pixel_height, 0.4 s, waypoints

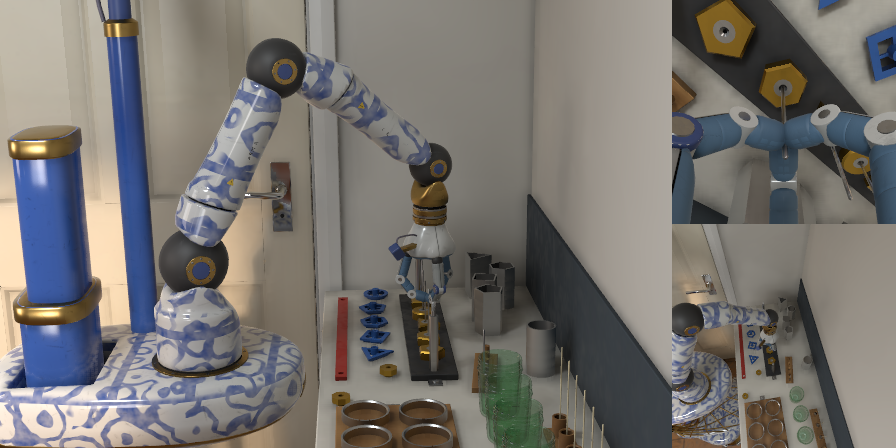R 147 629 1788, -2 100 2, -28 -3 96, 0, tips 0 -7 131, 7 3 132, -7 4 132. Base. Camera 720, -1 26 97, 100 3 0

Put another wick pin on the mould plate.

R427303087500500500501t500502498i494499497m505497497 B500500500
